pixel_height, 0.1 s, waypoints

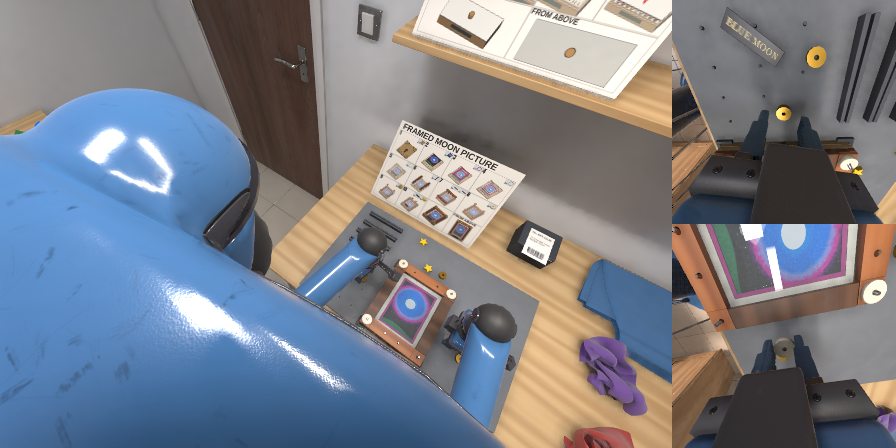R 314 773 98, 0 100 0, 61 0 80, 29. L 89 802 292, 0 100 1, 76 0 65, 43. Base. Camera 862, 0 86 51, 100 0 0

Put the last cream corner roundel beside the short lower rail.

R424353095500499500471 L363273061500500500500 B500500500
